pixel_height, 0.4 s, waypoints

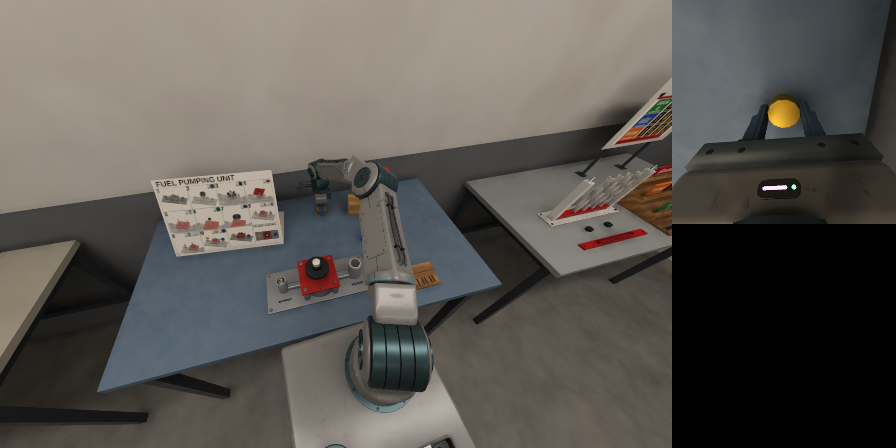R -68 742 744, 0 100 0, -13 0 99, 44. Base. Camera 759, 0 75 66, 100 0 0

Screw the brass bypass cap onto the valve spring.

R319209040500477500490 B500500500
